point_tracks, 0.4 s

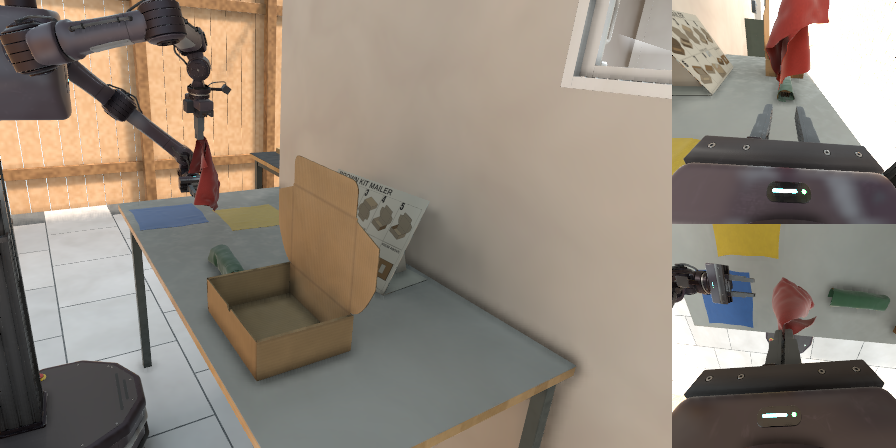R -435 -282 1517, -13 88 46, 61 43 -66, 3. L -490 -110 1733, 46 44 -77, -88 12 -46, 32. Base. Camera 1461, 6 -94 -34
0: (198.0, 96.3, 1.462)
1: (196.7, 133.1, 1.524)
2: (199.7, 135.3, 1.509)
10: (192.2, 180.4, 1.825)
11: (192.6, 193.3, 1.721)
12: (207.1, 192.0, 1.745)
base: (0.000, 0.000, 0.000)

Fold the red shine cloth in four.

0: (198.0, 96.3, 1.462)
1: (196.5, 132.9, 1.525)
2: (199.9, 135.4, 1.508)
10: (195.5, 182.3, 1.804)
11: (196.0, 195.5, 1.700)
12: (210.7, 194.2, 1.724)
